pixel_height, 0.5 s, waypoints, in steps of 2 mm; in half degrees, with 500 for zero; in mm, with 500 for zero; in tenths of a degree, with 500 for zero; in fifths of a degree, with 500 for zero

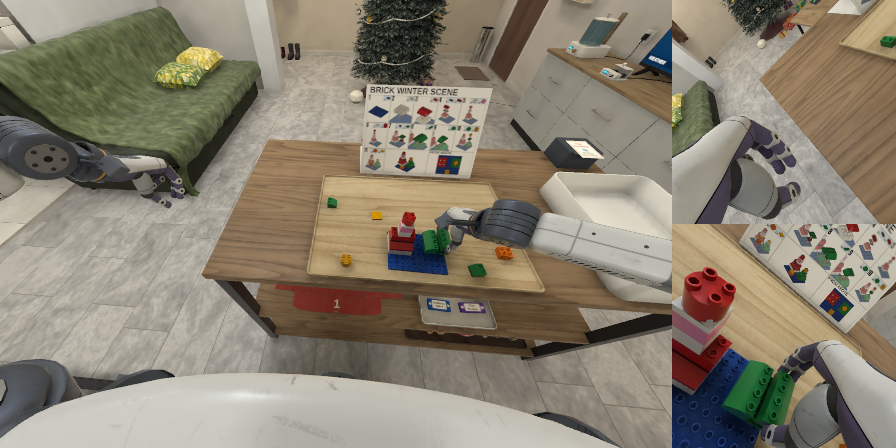R 299 500 349, 0 100 0, 10 0 100, 57, tips 15 12 124, 24 84 125, 6 84 125, -10 42 56, -22 42 50. L -391 376 379, 0 100 0, -26 0 -97, 16, tips 15 -31 124, 24 -62 126, 6 -62 125, -10 -40 66, -22 -39 60. Base. Head 5 51. Camera 1367, 0 78 63, 100 0 0

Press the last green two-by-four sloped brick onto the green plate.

R441239429500500500485t504544486i498476496m499477494r500500500l500500501 L170197495500500500499t500500500i500500500m500499501r500500500l500499500 B500500500 E501500
